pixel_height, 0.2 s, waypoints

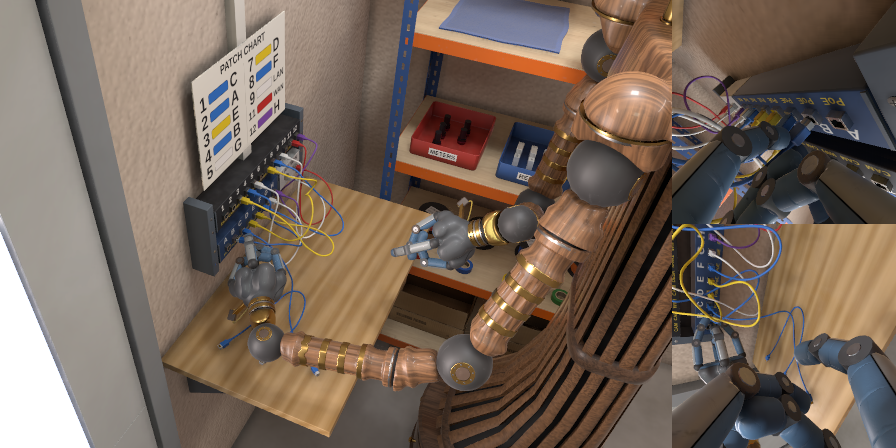R 214 1011 1058, -77 58 27, 27 68 -69, 0, tips 0 18 152, 27 0 179, 0 -24 110, -27 0 179. L -152 1040 1094, -21 -11 97, -97 15 -19, 0, tips 0 -33 116, 10 5 179, 0 8 148, -12 4 180. Base. Camera 1254, 3 66 75, 100 -5 0

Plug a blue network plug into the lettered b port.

R402249243t500504496i500500500m500498503r499500500 L251242214501500497500t500499503i485498491m500508492r516501490 B500500500
